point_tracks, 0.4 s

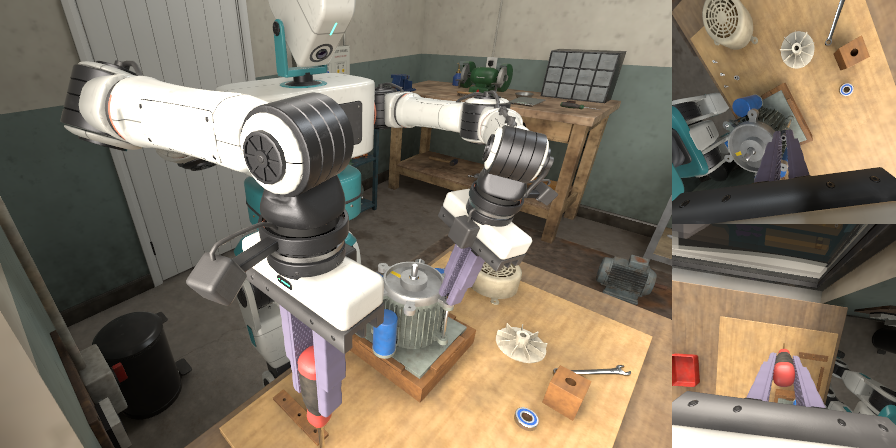R -20 170 386, 3 87 49, -70 -33 63, 29. L 193 115 626, -12 79 61, 42 59 -69, 10. Base. Camera 597, -2 -87 -49
0: (308.8, 297.1, 0.328)
1: (332.2, 401.8, 0.371)
2: (300.6, 373.3, 0.402)
10: (475.6, 237.2, 0.553)
11: (456.2, 298.5, 0.615)
12: (444.8, 285.5, 0.636)
base: (0.000, 0.000, 0.000)

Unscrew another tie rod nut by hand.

0: (308.8, 297.3, 0.328)
1: (322.5, 393.2, 0.380)
2: (309.3, 381.3, 0.393)
10: (476.2, 238.1, 0.553)
11: (459.0, 294.6, 0.624)
12: (442.6, 290.7, 0.627)
